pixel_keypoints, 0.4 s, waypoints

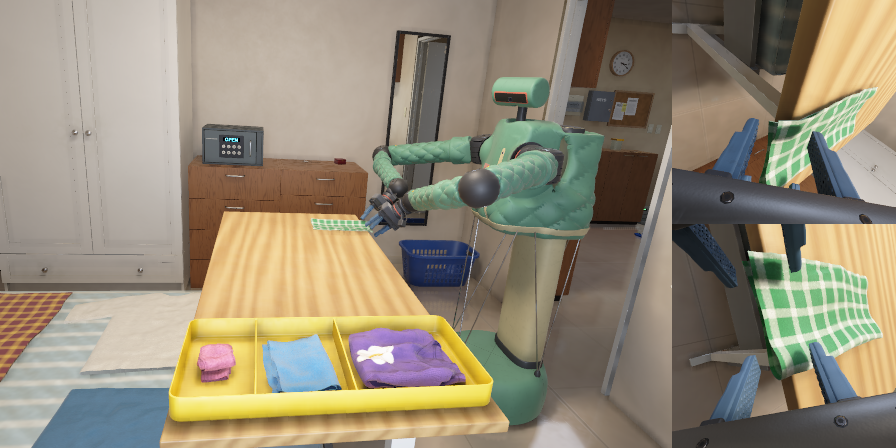R 137 -9 1985, -67 72 -20, -65 -69 -31, 50. L 151 21 1898, -76 55 35, -65 -70 -31, 50. Base. Camera 546, 7 -96 -28

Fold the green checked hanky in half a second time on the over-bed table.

R547466499 L557482500529497500539515500 B500500500
